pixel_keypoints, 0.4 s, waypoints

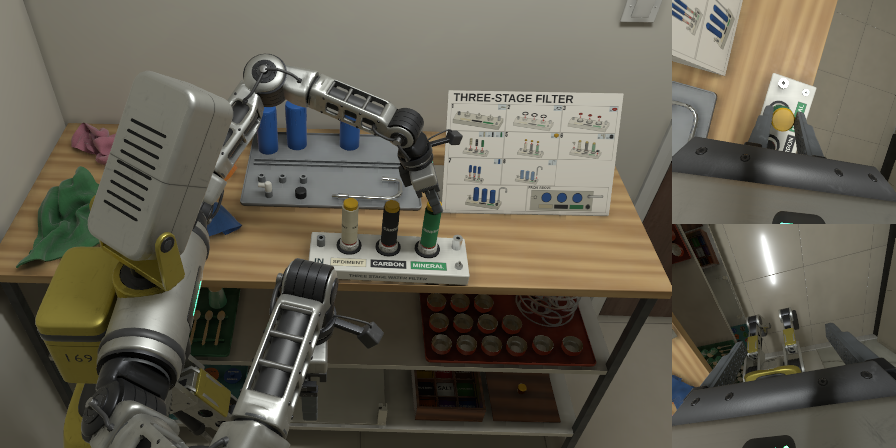R -36 229 955, -1 72 69, -1 69 -72, 110. L 213 -48 1368, 39 66 64, 4 69 -73, 30. Base. Camera 1938, 1 -72 -69

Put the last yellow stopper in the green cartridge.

L581409504599479507596460501 B500500500
